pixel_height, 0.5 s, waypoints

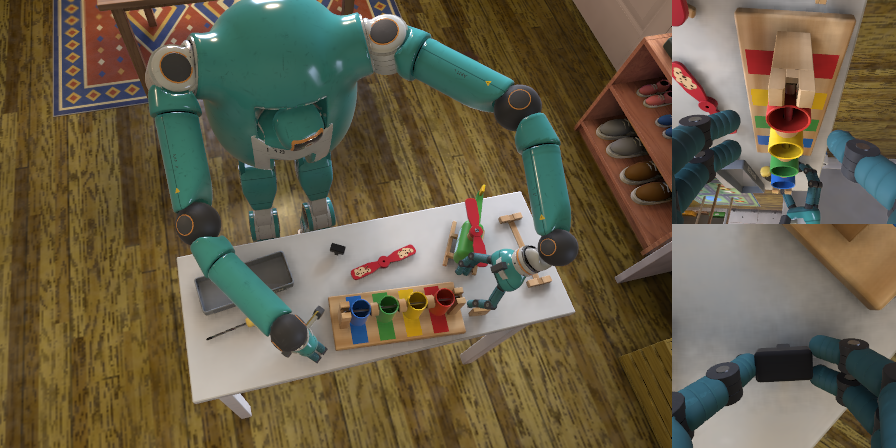R -6 1209 281, 13 98 15, 80 -2 -60, 34, tips 0 -26 145, 12 25 146, -12 25 146. L 363 1076 382, -50 87 -5, 14 3 -99, 59, tips 0 39 145, 12 -38 147, -12 -38 147. Base. Camera 1238, 5 90 44, 100 -6 0

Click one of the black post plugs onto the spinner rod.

R311331079500523500485t500513496i500490498m500490498 L468286162500500500501t500500500i500500500m500500500 B500500500
